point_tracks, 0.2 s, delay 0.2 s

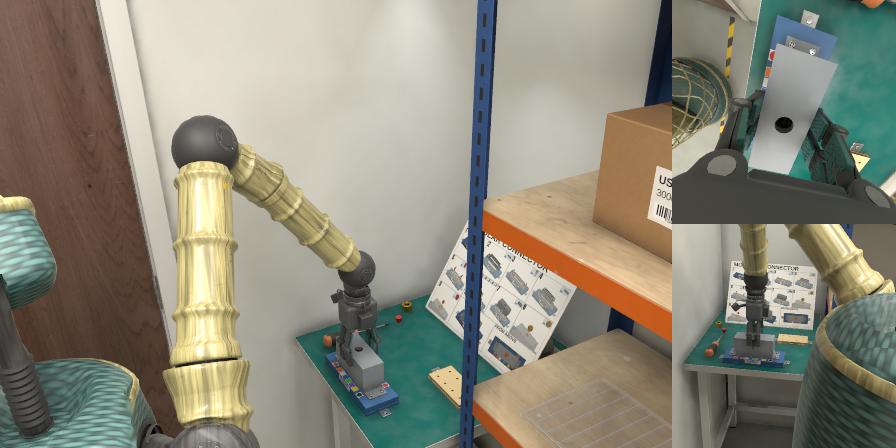R 56 312 1475, 4 91 42, 90 -21 37, 55. Camera 1009, -6 -90 -43
0: (356.8, 308.9, 1.425)
1: (344.2, 354.9, 1.461)
2: (371.5, 345.9, 1.489)

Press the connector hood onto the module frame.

0: (355.8, 309.7, 1.424)
1: (345.7, 355.0, 1.464)
2: (369.5, 346.8, 1.488)
